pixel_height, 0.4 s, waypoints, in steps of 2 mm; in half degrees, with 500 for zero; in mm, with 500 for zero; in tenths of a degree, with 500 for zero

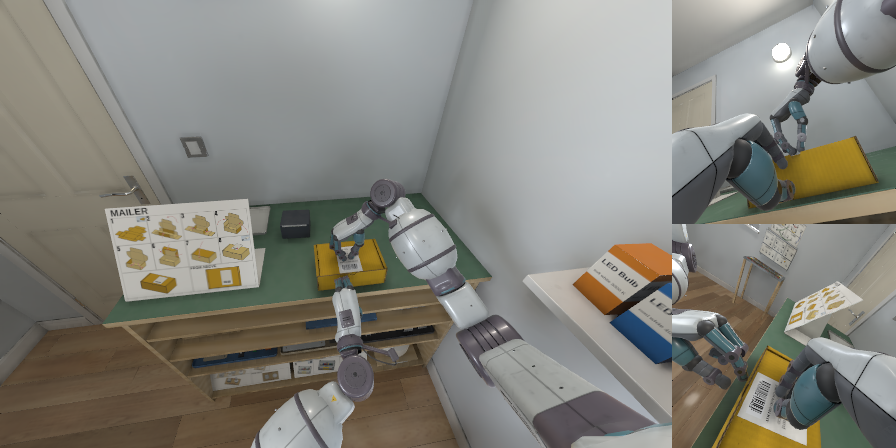R 37 556 534, 0 100 -1, -100 0 -6, 4, tips 23 45 153, 30 68 154, 6 70 154. L 36 602 434, 2 48 88, 29 84 -46, 9, tips 21 -38 153, 23 -80 155, 9 -54 93. Base. Camera 1530, 0 62 78, 100 0 0

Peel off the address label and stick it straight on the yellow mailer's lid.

R345249485500500500496t500511497i500494498m500497499 L346287463500500500499t500499500i500502499m500500500 B500500500
